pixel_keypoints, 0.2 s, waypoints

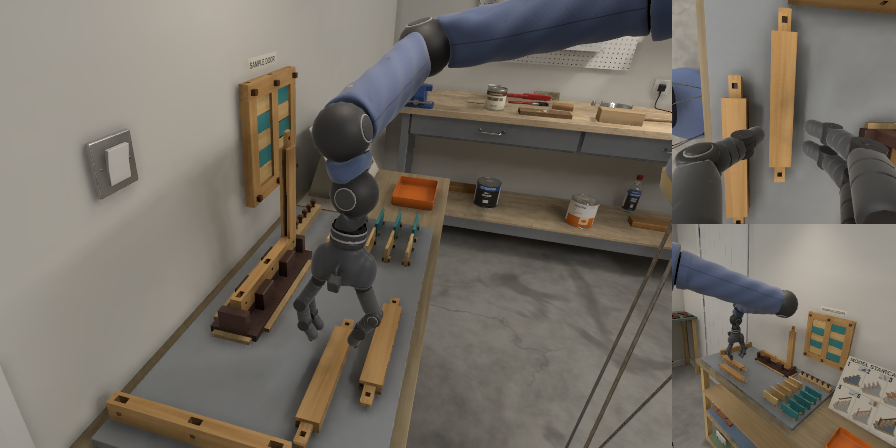R -2 191 799, -12 91 41, -95 -22 22, 49, tips 0 -37 177, 15 35 178, -15 35 178. Base. Camera 637, 4 -88 -46

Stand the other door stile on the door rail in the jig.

R501585488514674498481662497t500500500i500500499m500500500 B500500500
